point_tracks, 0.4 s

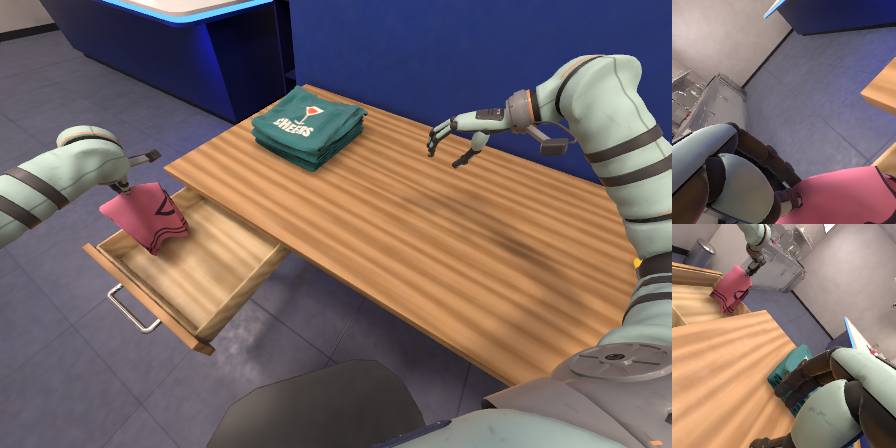R 217 -134 470, -23 51 83, -88 -48 5, 40, tips 12 13 104, 18 66 105, 3 66 105. L -503 -82 564, -16 53 84, 83 53 -17, 0, tips 11 -36 103, 18 -47 105, 3 -46 105. Base. Head -15 45. Camera 1339, 4 -60 -80
0: (490.6, 98.8, 0.370)
1: (457.6, 162.9, 0.468)
2: (430.6, 149.1, 0.471)
3: (0.012, 0.013, 0.104)
4: (0.018, 0.066, 0.105)
5: (0.003, 0.066, 0.105)
10: (89.0, 149.4, 0.464)
11: (127.6, 190.9, 0.563)
12: (122.0, 186.7, 0.566)
13: (0.011, -0.036, 0.103)
14: (0.018, -0.047, 0.105)
15: (0.003, -0.046, 0.105)
base: (0.000, 0.000, 0.000)
head: (-0.262, 0.786)

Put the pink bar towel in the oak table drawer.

0: (490.8, 98.9, 0.370)
1: (457.7, 162.9, 0.468)
2: (430.7, 149.1, 0.471)
3: (0.013, 0.013, 0.104)
10: (109.1, 166.7, 0.474)
11: (143.5, 204.5, 0.573)
12: (137.9, 200.3, 0.576)
13: (0.016, -0.057, 0.093)
14: (0.017, -0.030, 0.097)
15: (0.004, -0.038, 0.101)
base: (0.000, 0.000, 0.001)
head: (-0.260, 0.785)
